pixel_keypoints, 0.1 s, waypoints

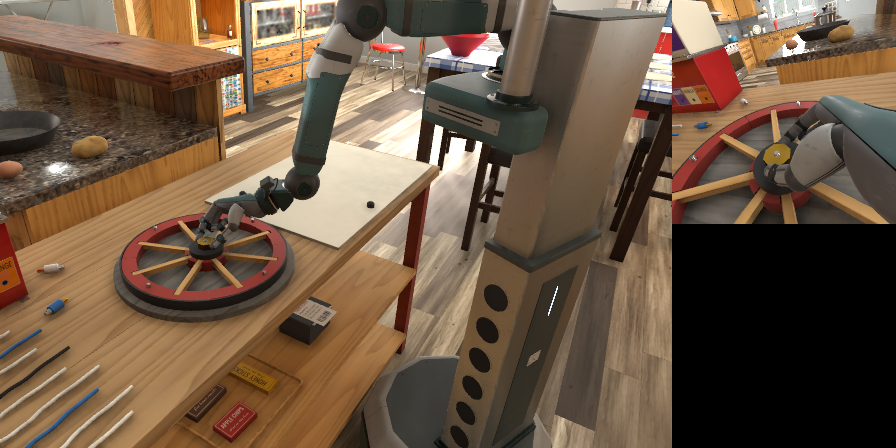R -274 34 1043, -51 81 -28, -80 -33 50, 15, tips 14 27 124, 15 70 125, 6 45 63. Base. Camera 617, 5 -87 -49

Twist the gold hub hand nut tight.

R403455502375524506368519499t507521493i503477493m500500500 B500500500
